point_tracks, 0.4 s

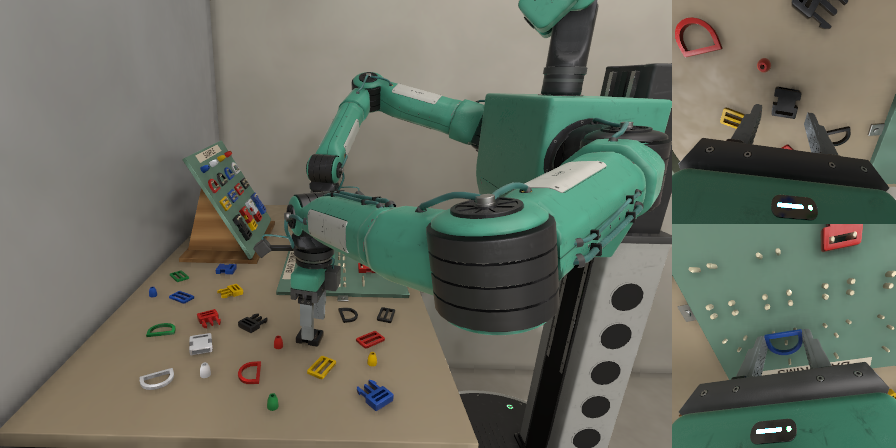R -33 58 1087, -2 94 33, 0 33 -94, 49. L -41 180 743, -2 94 33, 26 -31 91, 59. Base. Camera 453, 2 -94 -33
0: (323.0, 201.7, 1.047)
1: (322.9, 240.0, 1.119)
2: (322.1, 249.8, 1.054)
10: (313.0, 261.3, 0.704)
11: (319.2, 310.2, 0.779)
12: (305.8, 333.3, 0.707)
base: (0.000, 0.000, 0.000)

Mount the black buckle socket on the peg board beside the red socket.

0: (322.8, 201.5, 1.048)
1: (322.7, 240.4, 1.115)
2: (322.0, 248.8, 1.060)
10: (313.4, 260.8, 0.705)
11: (319.5, 309.7, 0.781)
12: (306.1, 332.7, 0.708)
